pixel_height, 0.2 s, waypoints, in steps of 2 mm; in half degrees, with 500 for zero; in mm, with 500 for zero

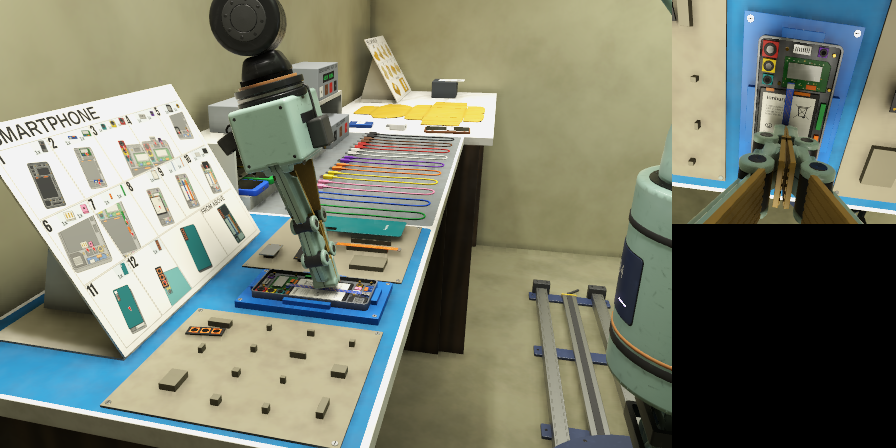R -20 336 726, 25 96 -8, 27 1 96, 0. Camera 1181, 0 35 94, 100 1 0

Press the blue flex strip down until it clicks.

R323271422508500525500
